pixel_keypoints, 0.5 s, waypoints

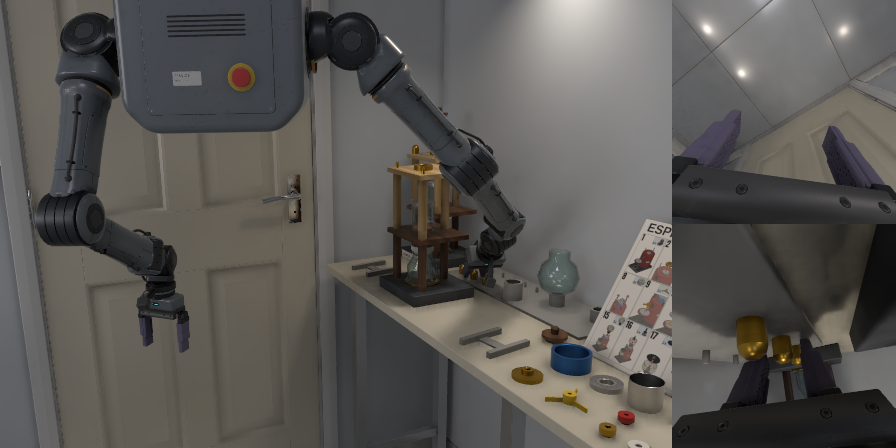R 384 131 1747, -9 46 88, -99 5 -13, 37. L -411 287 1517, 2 97 22, -93 -7 37, 94. Base. Camera 1357, -2 -97 -22

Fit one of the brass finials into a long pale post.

R649542500640569498632569501 L326605500 B500500500
